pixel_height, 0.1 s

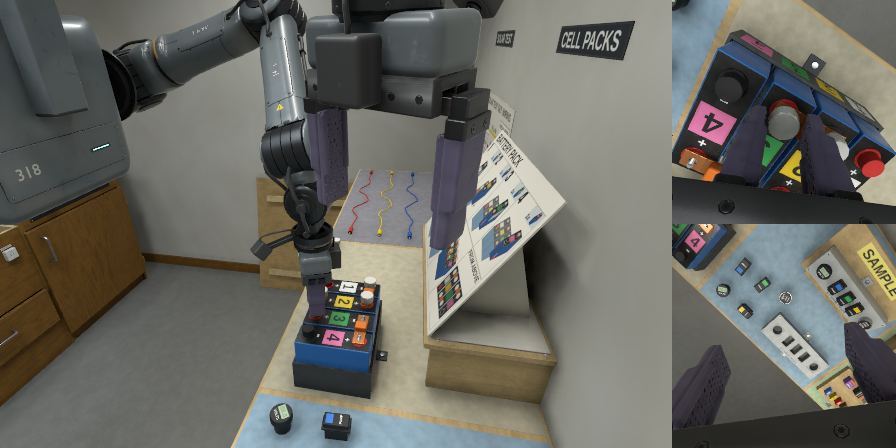R 34 110 249, 3 100 5, 73 1 -69, 94. L -44 431 532, 0 100 0, -16 0 99, 30. Base. Camera 563, -1 45 89, 100 2 0

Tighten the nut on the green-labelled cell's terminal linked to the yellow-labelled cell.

R383202453 L315301132500475500500 B500500500
